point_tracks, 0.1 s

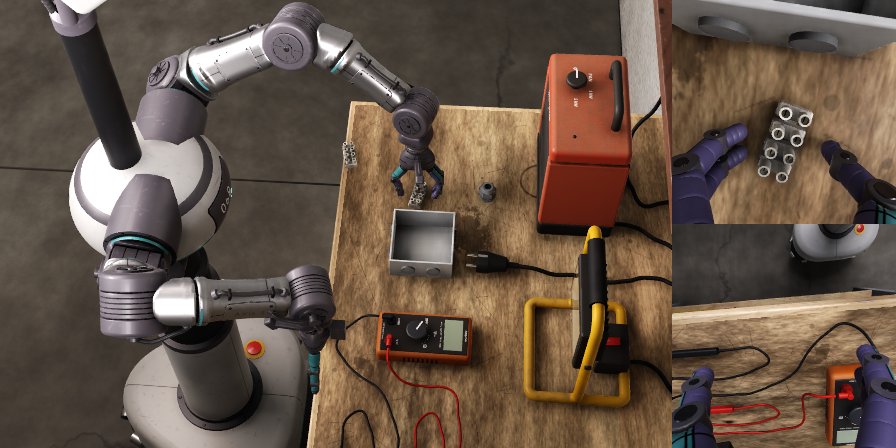R -24 187 1526, 6 55 83, 10 -83 55, 83, tips 0 -50 96, 8 49 97, -8 49 97. L 138 -56 1805, 7 69 72, -100 0 10, 45, tips 0 29 96, 8 -28 96, -8 -28 96. Camera 1492, -6 -55 -83
0: (311.6, 314.1, 1.426)
1: (313.9, 388.0, 1.498)
2: (322.1, 322.7, 1.554)
3: (0.000, -0.050, 0.096)
4: (0.008, 0.049, 0.097)
5: (-0.008, 0.049, 0.097)
10: (415.7, 136.5, 1.719)
11: (397.6, 189.9, 1.809)
12: (436.4, 189.8, 1.802)
13: (0.000, 0.029, 0.096)
14: (0.008, -0.028, 0.096)
15: (-0.008, -0.028, 0.096)

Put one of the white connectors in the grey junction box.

0: (311.5, 314.0, 1.426)
1: (313.8, 387.9, 1.498)
2: (322.0, 322.7, 1.554)
10: (415.5, 140.1, 1.722)
11: (397.4, 193.3, 1.812)
12: (436.6, 193.0, 1.805)
13: (0.000, 0.030, 0.096)
